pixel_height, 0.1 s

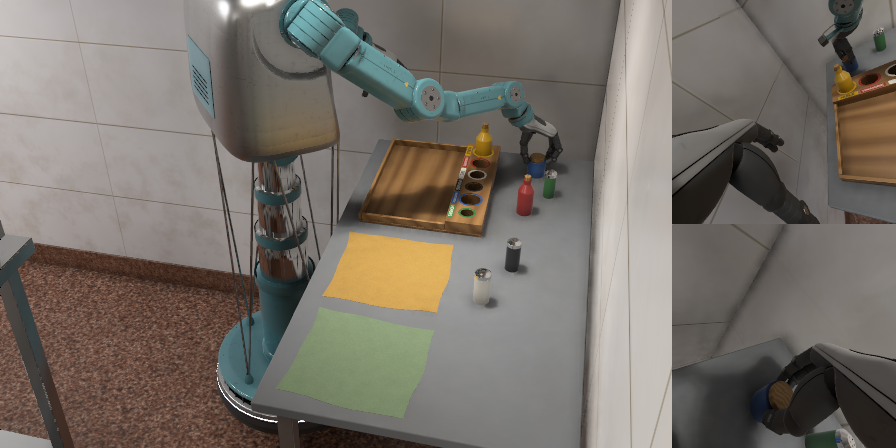R 490 1099 1874, 0 100 0, 100 0 7, 38, tips 15 19 124, 22 72 125, 4 72 125. L 100 980 2075, 1 100 1, -91 1 -42, 96, tips 15 12 123, 21 -106 124, 4 -106 125. Base. Camera 1147, -2 57 82, 100 3 0

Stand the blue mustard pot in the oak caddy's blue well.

R536153061501501500485t502527493i499482496m500489497 B500500500
